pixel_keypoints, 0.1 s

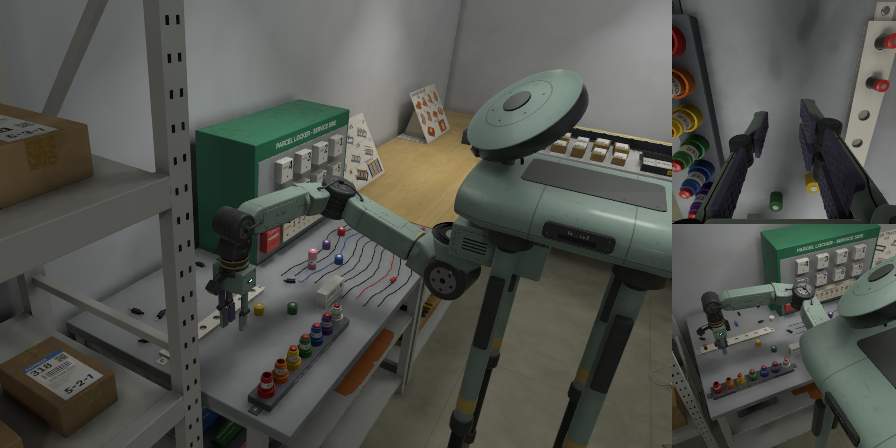R -235 223 1225, -7 90 43, -88 -26 40, 31. Base. Camera 857, 8 -90 -43

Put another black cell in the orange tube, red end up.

R378572513388642513371631512 B500500500
